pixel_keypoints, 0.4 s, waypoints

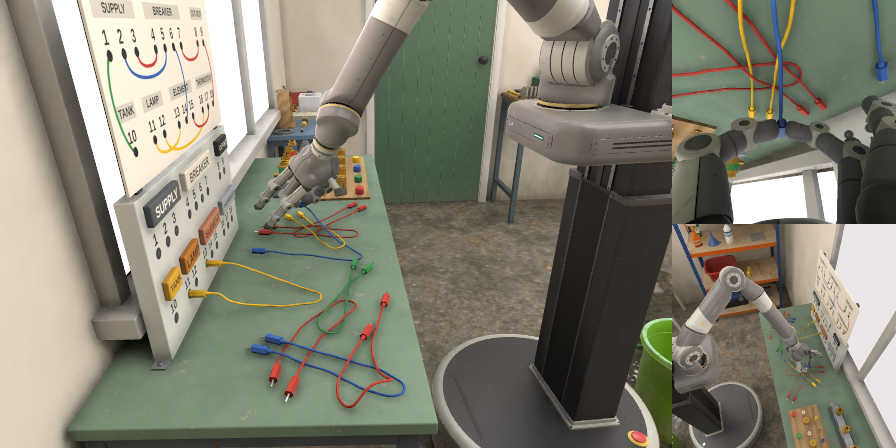R -91 -48 1091, -36 64 68, -76 22 -61, 6, tips 0 -18 158, 30 98 174, 0 11 161, -30 94 177. Camera 479, -4 -91 -41

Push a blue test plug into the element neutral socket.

R492418510491465518483465529t500519487i500497502m500470477r500500500
